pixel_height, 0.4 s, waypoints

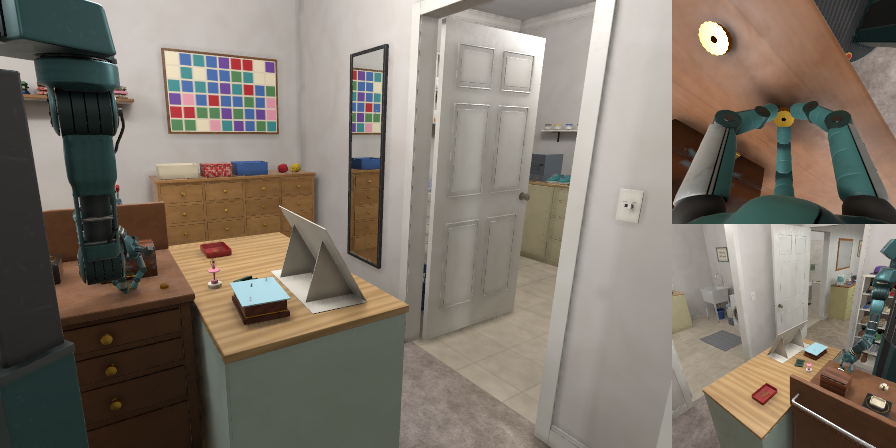R -632 462 1121, 0 100 0, -69 0 -73, 19, tips 0 -17 152, 15 9 152, -16 9 152. Base. Camera 545, 0 23 97, 100 -1 0

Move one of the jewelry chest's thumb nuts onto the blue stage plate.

R131273124500500500485t500508496i489494494m510494495 B500500500
